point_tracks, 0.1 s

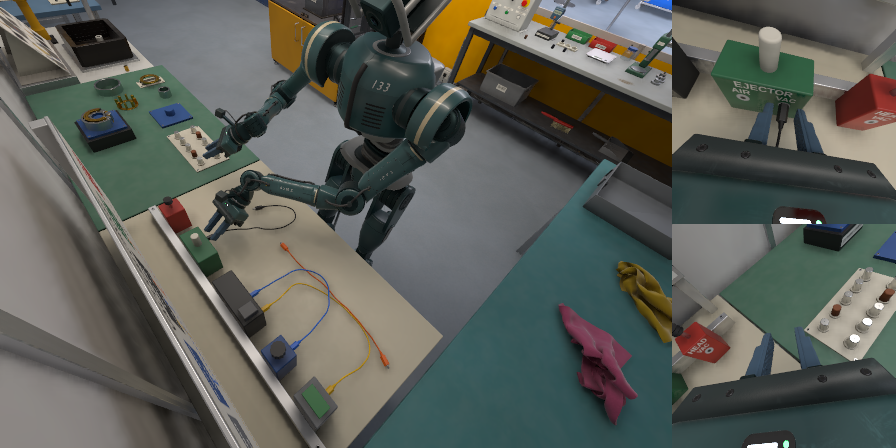R -444 -252 1044, -88 33 35, -4 -79 62, 30. L -385 26 929, -65 75 12, -66 -63 42, 31. Base. Camera 855, 10 -61 -79
0: (233.6, 136.1, 1.001)
1: (205.9, 155.5, 1.028)
2: (209.1, 146.3, 1.059)
10: (234.3, 202.0, 0.914)
11: (207.1, 226.3, 0.940)
12: (214.9, 236.8, 0.919)
base: (0.000, 0.000, 0.000)

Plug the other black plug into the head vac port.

0: (242.7, 141.7, 1.003)
1: (215.0, 161.7, 1.028)
2: (217.5, 152.3, 1.059)
10: (238.4, 196.0, 0.897)
11: (211.0, 221.6, 0.922)
12: (219.4, 231.9, 0.902)
